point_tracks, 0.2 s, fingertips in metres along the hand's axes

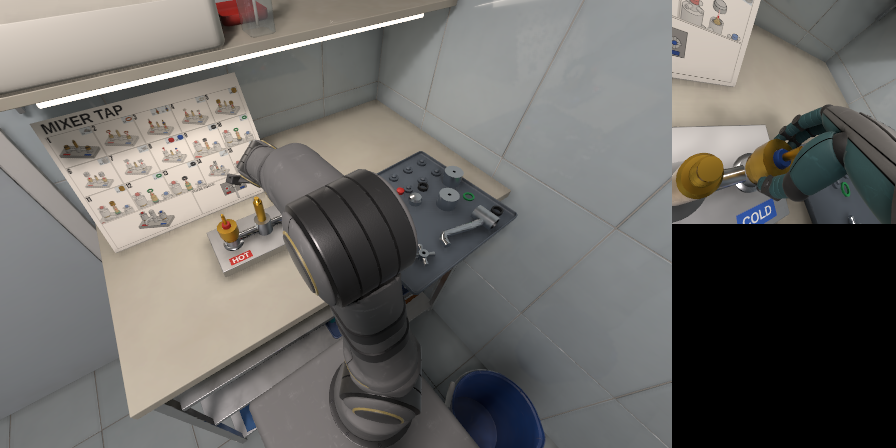R -104 -56 713, -2 65 76, 33 -71 62, 36, tips 12 14 104, 21 62 106, 5 63 105. Base. Head -34 50. Camera 591, 0 -64 -76
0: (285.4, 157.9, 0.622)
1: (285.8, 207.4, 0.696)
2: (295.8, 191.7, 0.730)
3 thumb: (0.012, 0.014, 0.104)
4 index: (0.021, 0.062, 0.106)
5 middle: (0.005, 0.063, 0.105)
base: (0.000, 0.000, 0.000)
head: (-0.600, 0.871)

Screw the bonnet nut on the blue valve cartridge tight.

0: (284.7, 157.8, 0.621)
1: (283.6, 202.4, 0.705)
2: (298.8, 195.3, 0.720)
3 thumb: (0.015, 0.031, 0.101)
4 index: (0.019, 0.055, 0.104)
5 middle: (0.005, 0.054, 0.103)
head: (-0.602, 0.872)
